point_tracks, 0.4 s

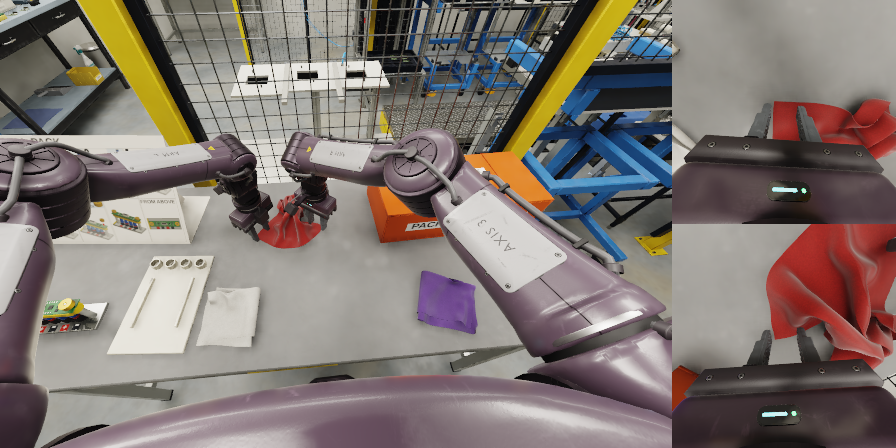R -57 -4 763, 0 60 80, -84 -43 32, 36. L -225 24 745, 0 61 79, 51 -69 52, 36. Base. Head -6 53. Camera 627, 0 -60 -80
0: (313.8, 194.4, 0.667)
1: (324.0, 225.7, 0.754)
2: (308.9, 217.9, 0.772)
10: (248.4, 204.0, 0.650)
11: (265.8, 224.4, 0.760)
12: (253.3, 237.6, 0.731)
base: (0.000, 0.000, 0.000)
head: (-0.099, 0.919)

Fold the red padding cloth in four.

0: (314.1, 196.9, 0.674)
1: (324.2, 227.6, 0.760)
2: (309.2, 219.8, 0.778)
10: (249.1, 205.9, 0.655)
11: (266.3, 225.8, 0.765)
12: (254.0, 239.0, 0.736)
